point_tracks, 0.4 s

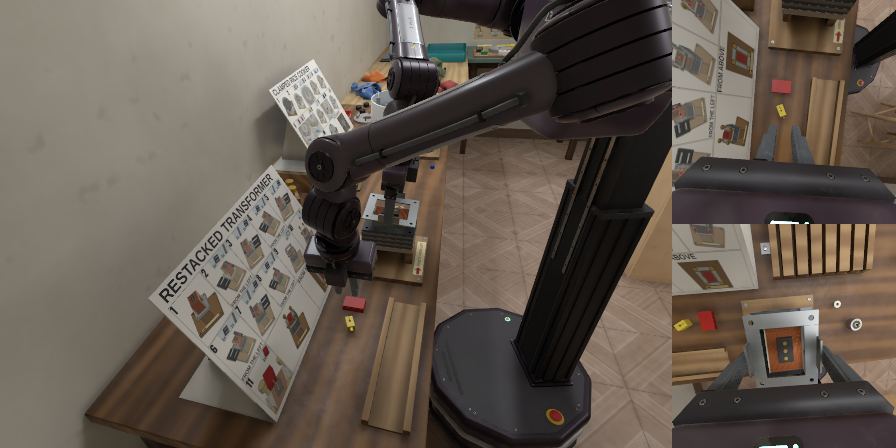R 130 -45 866, 0 76 65, 26 -63 73, 99. L 20 116 685, 13 64 75, 96 10 -25, 20. Base. Camera 629, -6 -82 -57
0: (396.8, 158.0, 0.788)
1: (387.0, 219.4, 0.822)
2: (395.0, 188.8, 0.909)
10: (338.2, 247.6, 0.595)
11: (356.7, 288.2, 0.680)
12: (335.7, 285.0, 0.690)
base: (0.000, 0.000, 0.000)

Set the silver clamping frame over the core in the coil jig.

0: (396.8, 159.1, 0.789)
1: (387.3, 218.9, 0.827)
2: (394.6, 190.9, 0.907)
10: (338.2, 247.4, 0.595)
11: (356.8, 288.1, 0.680)
12: (335.7, 284.9, 0.690)
